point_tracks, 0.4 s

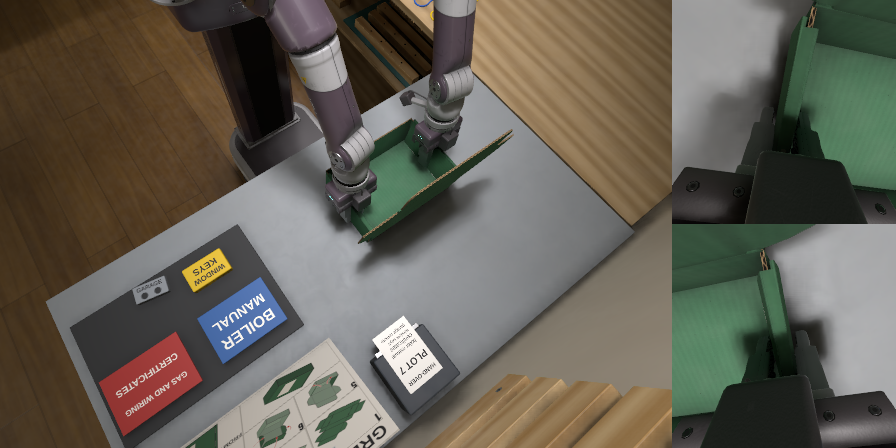R 35 -29 812, 5 45 89, -82 53 -22, 25. L 222 -160 872, 5 45 89, -81 53 -23, 22. Base. Camera 1607, 3 -34 -94
0: (350.0, 180.3, 0.705)
1: (358.8, 204.8, 0.817)
2: (342.6, 215.4, 0.807)
10: (438.3, 121.2, 0.765)
11: (421.2, 160.6, 0.867)
12: (434.6, 151.9, 0.877)
base: (0.000, 0.000, 0.000)

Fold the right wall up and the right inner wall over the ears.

0: (342.3, 174.8, 0.713)
1: (358.1, 205.3, 0.815)
2: (342.8, 215.3, 0.807)
10: (434.2, 114.4, 0.772)
11: (422.3, 159.9, 0.863)
12: (435.7, 151.5, 0.874)
